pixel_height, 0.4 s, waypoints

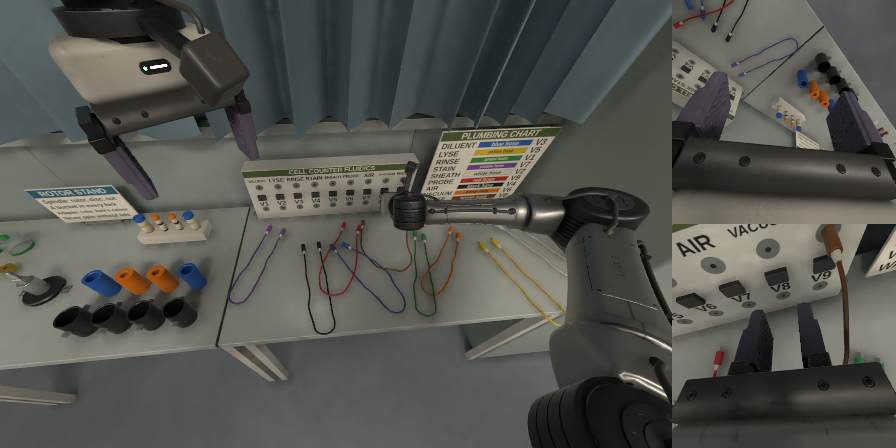R 175 460 530, 1 49 87, 100 0 -1, 27. L -143 128 207, 0 100 0, -76 0 -65, 94. Base. Camera 606, 0 74 67, 100 0 0

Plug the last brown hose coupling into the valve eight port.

R362221079499518500500 L198159477 B500500500
